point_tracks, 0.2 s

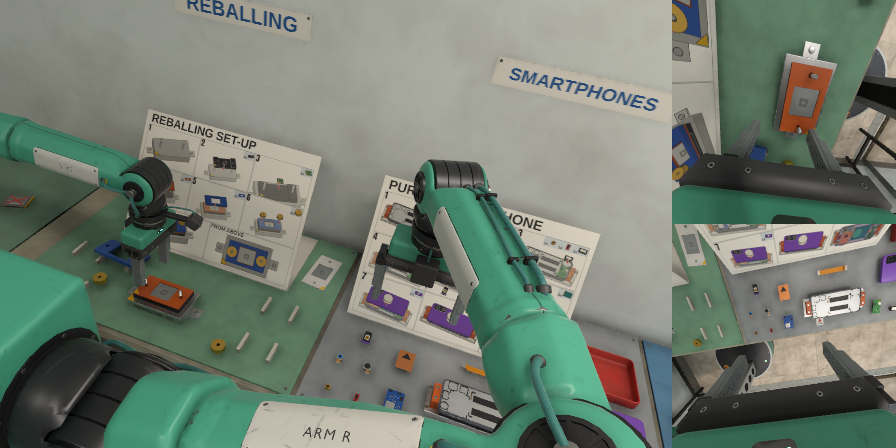R 120 119 744, -11 78 61, 94 28 -19, 110. L -376 90 1008, -16 80 58, -32 51 -80, 68. Base. Camera 793, 11 -78 -61
0: (432.8, 241.4, 0.670)
1: (373.2, 288.3, 0.756)
2: (456.7, 315.4, 0.731)
10: (148.2, 219.7, 0.939)
11: (137.6, 279.8, 0.973)
12: (164.3, 254.8, 1.044)
base: (0.000, 0.000, 0.000)

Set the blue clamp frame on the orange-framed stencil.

0: (432.6, 241.4, 0.670)
1: (373.1, 288.4, 0.756)
2: (456.7, 315.4, 0.731)
10: (134.6, 200.3, 0.969)
11: (120.5, 259.6, 0.996)
12: (147.9, 238.4, 1.069)
base: (0.000, 0.000, -0.001)
